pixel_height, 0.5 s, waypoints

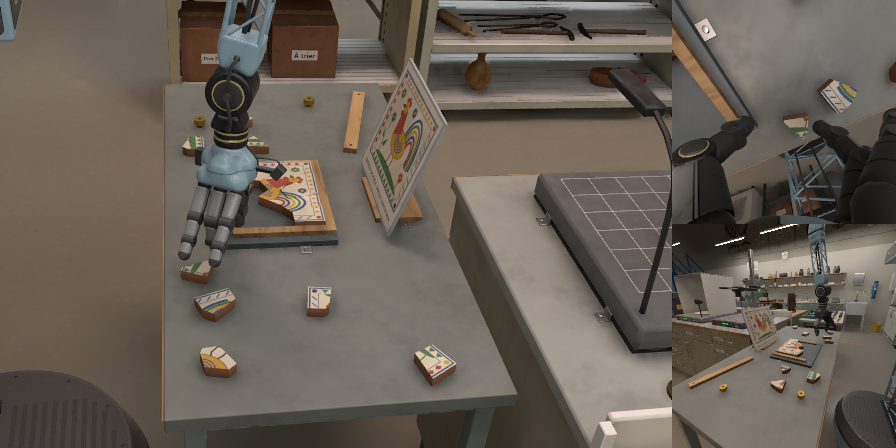R -135 919 1252, -3 99 -11, -30 -11 -95, 80, tips 0 -53 176, 30 125 157, 0 51 178, -30 116 164. Base. Camera 1013, 4 58 81, 100 -7 0

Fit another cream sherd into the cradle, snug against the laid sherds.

R217268077506572497501t500500500i500500500m500500500r500506495
